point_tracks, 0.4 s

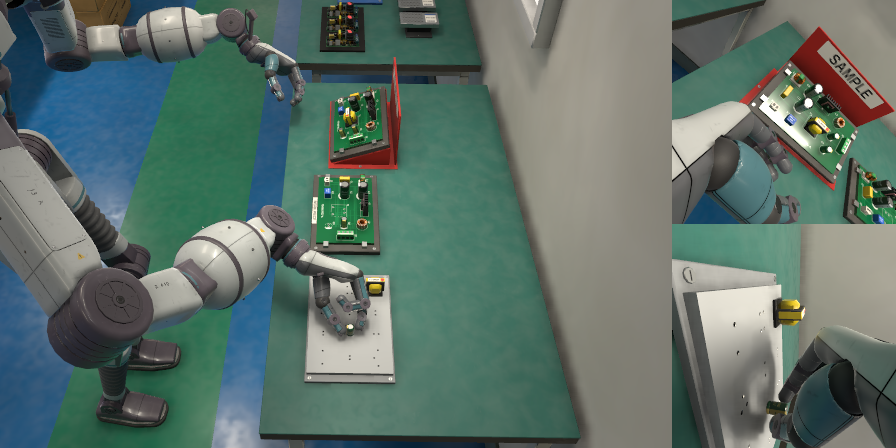R 27 206 1292, 24 96 -12, 96 -23 14, 5, tips 22 40 153, 23 78 154, 8 54 92. L -132 -353 1734, 23 92 -30, -79 0 -61, 30, tips 22 -33 153, 30 -83 154, 6 -83 154. Base. Camera 1122, 1 -69 -73
0: (334.1, 266.4, 1.306)
1: (342.4, 324.7, 1.290)
2: (354.1, 321.7, 1.294)
3: (0.022, 0.040, 0.153)
4: (0.023, 0.078, 0.154)
5: (0.008, 0.054, 0.092)
10: (278.1, 58.1, 1.770)
11: (279.4, 93.7, 1.718)
12: (294.5, 96.0, 1.749)
13: (0.022, -0.033, 0.153)
14: (0.030, -0.083, 0.154)
15: (0.006, -0.083, 0.154)
base: (0.000, 0.000, 0.000)

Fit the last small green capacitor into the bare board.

0: (334.0, 266.4, 1.306)
1: (343.3, 324.5, 1.291)
2: (353.2, 321.9, 1.294)
3: (0.021, 0.043, 0.153)
4: (0.024, 0.078, 0.155)
10: (278.1, 58.0, 1.770)
11: (279.3, 93.7, 1.718)
12: (294.6, 96.0, 1.749)
13: (0.021, -0.033, 0.153)
14: (0.030, -0.083, 0.155)
15: (0.006, -0.084, 0.154)
